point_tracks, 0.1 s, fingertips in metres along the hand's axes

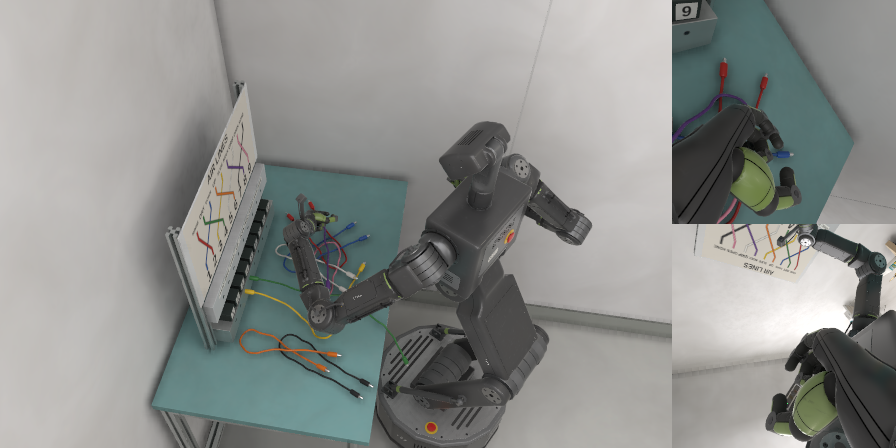R 400 -191 2010, -20 -64 -74, -84 50 -20, 17, tips 17 24 107, 17 69 108, 6 44 74, -10 40 66, -21 39 59. L -10 -28 2117, 85 -9 52, 52 21 -83, 13, tips 17 -27 106, 18 -67 107, 6 -43 73, -10 -40 66, -21 -39 59. Base. Camera 1746, -2 -64 -77
0: (463.6, 188.6, 2.099)
1: (466.2, 159.8, 2.014)
2: (456.8, 165.5, 2.007)
3 thumb: (0.017, 0.024, 0.107)
4 index: (0.017, 0.069, 0.108)
5 middle: (0.006, 0.044, 0.074)
6 ring: (-0.010, 0.040, 0.066)
7 little: (-0.021, 0.039, 0.059)
10: (300.4, 217.7, 2.055)
11: (334.7, 215.5, 2.104)
12: (329.5, 213.5, 2.131)
13 thumb: (0.017, -0.027, 0.106)
14 index: (0.018, -0.067, 0.107)
15 middle: (0.006, -0.043, 0.073)
16 ring: (-0.010, -0.040, 0.066)
17 little: (-0.021, -0.039, 0.059)
base: (0.000, 0.000, 0.000)

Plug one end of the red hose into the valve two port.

0: (463.6, 188.6, 2.099)
1: (466.2, 159.8, 2.014)
2: (456.7, 165.5, 2.007)
4 index: (0.017, 0.070, 0.108)
10: (297.4, 211.9, 2.078)
11: (330.0, 209.8, 2.136)
12: (323.6, 210.2, 2.165)
13 thumb: (0.017, -0.025, 0.106)
14 index: (0.017, -0.069, 0.108)
15 middle: (0.006, -0.044, 0.075)
16 ring: (-0.011, -0.040, 0.066)
17 little: (-0.021, -0.039, 0.060)
